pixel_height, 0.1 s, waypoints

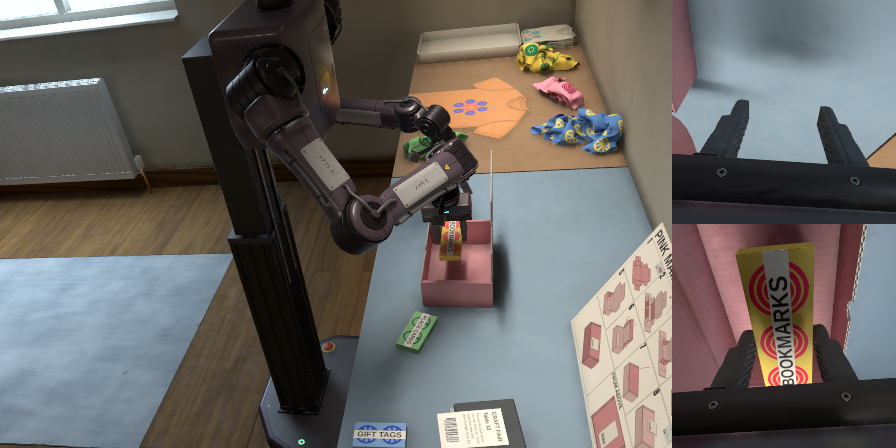R 135 904 1222, 8 98 18, -98 5 20, 49. L 208 907 1451, 34 94 -2, 5 0 100, 60. Base. Camera 1022, -9 56 82, 99 16 0

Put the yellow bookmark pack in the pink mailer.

R452262033500500500496 L465183114500500499500 B500501500
